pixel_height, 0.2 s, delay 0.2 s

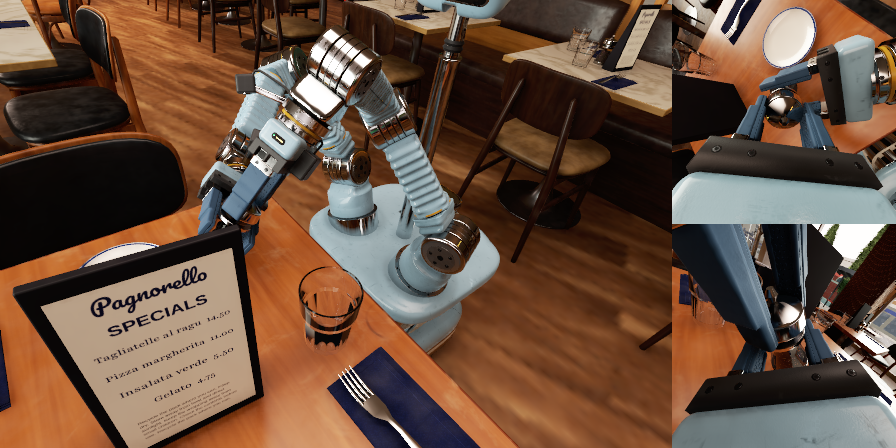R -121 358 385, 10 -2 -99, -79 -61 -7, 51. L -99 325 411, -55 77 -33, 22 51 83, 48. Camera 454, 5 65 76, 100 -8 0

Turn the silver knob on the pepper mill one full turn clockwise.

R227233096500500500490 L244204129442581466490
